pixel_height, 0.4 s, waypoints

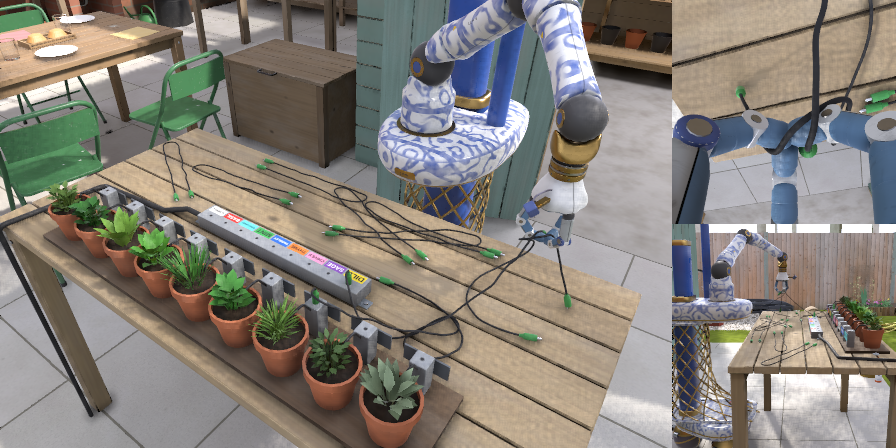R 390 585 746, 1 100 0, -15 0 99, 0, tips 0 -2 132, 8 6 131, -8 5 132. Base. Camera 736, -1 58 81, 100 1 0

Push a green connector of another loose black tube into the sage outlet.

R520258081499500500500t500506496i494496496m508494494 B500500500
